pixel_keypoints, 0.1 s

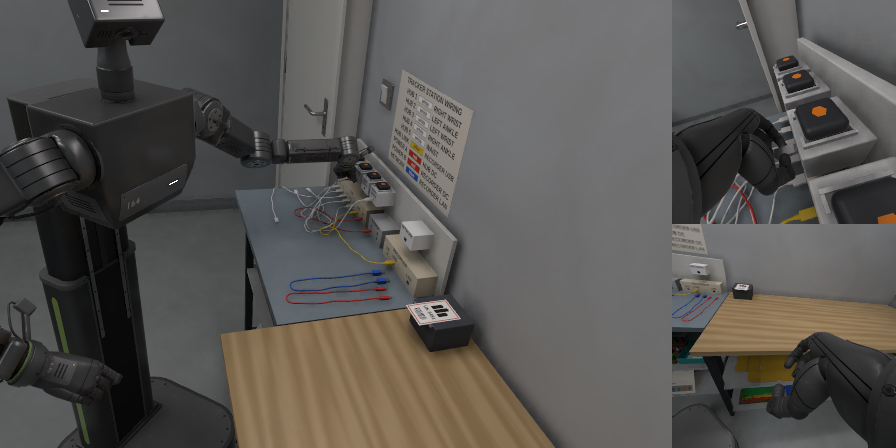R -389 255 815, 1 48 88, 98 16 -9, 14, tips 14 20 90, 14 58 91, 6 36 62, -8 34 55, -18 33 50. L 58 -152 1737, 31 74 60, 46 43 -77, 1, tips 13 -29 89, 15 -48 92, 5 -38 53, -8 -36 47, -18 -36 42. Base. Camera 843, 10 -86 -49

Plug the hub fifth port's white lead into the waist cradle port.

R231703501256726501276732501t500500500i500500500m500500499r500500499l500500500 L507391501517435503516434498t508474480i507524479m500500500r500500500l499500500 B500500500
